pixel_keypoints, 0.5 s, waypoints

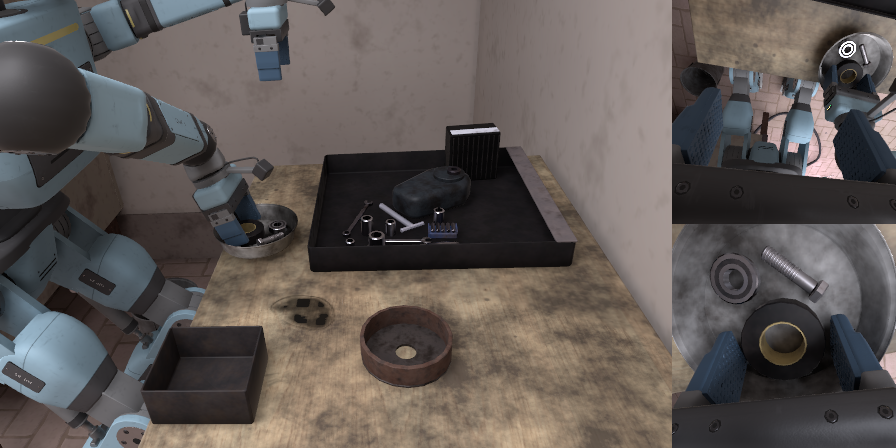R -166 5 959, 40 81 43, -14 52 -84, 71. L -110 -285 962, 7 86 51, -6 52 -85, 94. Camera 519, -7 -86 -51

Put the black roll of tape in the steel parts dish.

R367350442404426462383471437 L429156500
